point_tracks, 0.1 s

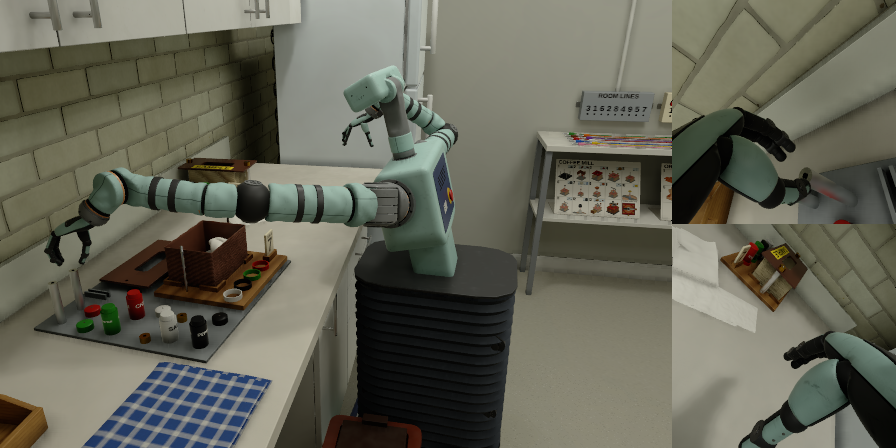R 79 -288 1877, 1 93 38, -95 -10 28, 81, tips 13 -10 103, 18 89 104, 3 90 105. L -587 79 1161, -12 93 34, 97 3 26, 30, tips 13 -18 104, 20 -61 105, 5 -61 105. Base. Camera 640, -1 -93 -38
0: (357.1, 108.8, 1.831)
1: (370.6, 143.4, 1.863)
2: (343.5, 141.8, 1.891)
3: (0.013, -0.010, 0.103)
4: (0.018, 0.089, 0.104)
5: (0.003, 0.090, 0.105)
10: (67.2, 207.7, 1.120)
11: (82.3, 258.8, 1.168)
12: (57.6, 258.4, 1.155)
13: (0.013, -0.018, 0.104)
14: (0.020, -0.061, 0.105)
15: (0.005, -0.061, 0.105)
base: (0.000, 0.000, 0.000)

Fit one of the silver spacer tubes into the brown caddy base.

0: (357.1, 108.8, 1.831)
1: (370.7, 143.4, 1.863)
2: (343.5, 141.8, 1.891)
10: (67.4, 207.7, 1.120)
11: (82.5, 258.8, 1.167)
12: (57.8, 258.5, 1.154)
